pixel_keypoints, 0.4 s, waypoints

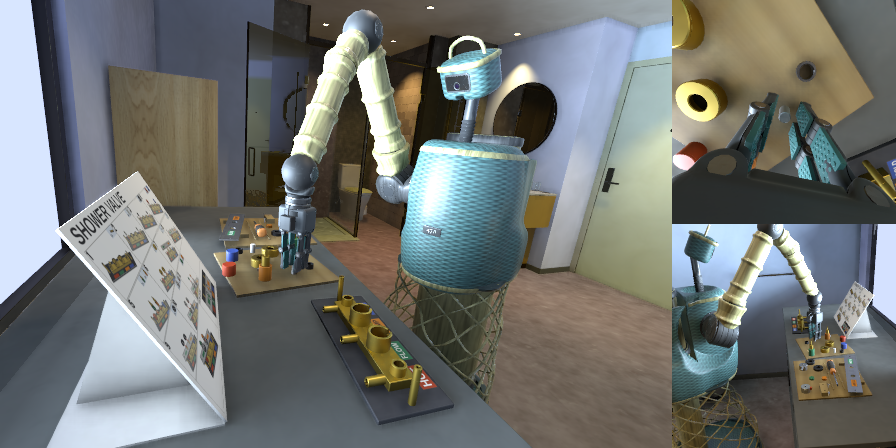R -107 97 863, -9 96 26, 86 21 -46, 27. Base. Camera 364, 9 -96 -25

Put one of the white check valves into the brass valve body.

R462488500455553493461556507 B500500500
